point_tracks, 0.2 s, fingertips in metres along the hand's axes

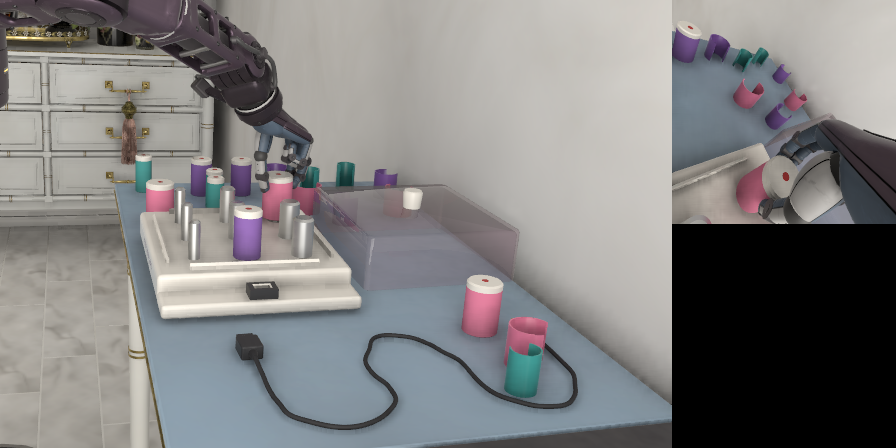R -81 -60 1247, -6 95 31, 70 -18 69, 35, tips 13 15 104, 20 63 105, 5 62 105, -8 35 47, -18 35 43. Base. Camera 418, 7 -95 -30
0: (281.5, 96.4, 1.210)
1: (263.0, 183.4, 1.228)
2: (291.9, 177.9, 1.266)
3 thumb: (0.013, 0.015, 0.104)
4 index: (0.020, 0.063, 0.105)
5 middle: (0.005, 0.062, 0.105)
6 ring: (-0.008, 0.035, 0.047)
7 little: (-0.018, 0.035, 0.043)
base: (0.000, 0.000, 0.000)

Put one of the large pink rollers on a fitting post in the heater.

0: (281.1, 100.3, 1.211)
1: (266.6, 186.4, 1.234)
2: (287.7, 182.3, 1.261)
3 thumb: (0.014, 0.034, 0.100)
4 index: (0.019, 0.053, 0.103)
5 middle: (0.005, 0.054, 0.102)
6 ring: (-0.009, 0.035, 0.047)
7 little: (-0.018, 0.035, 0.042)
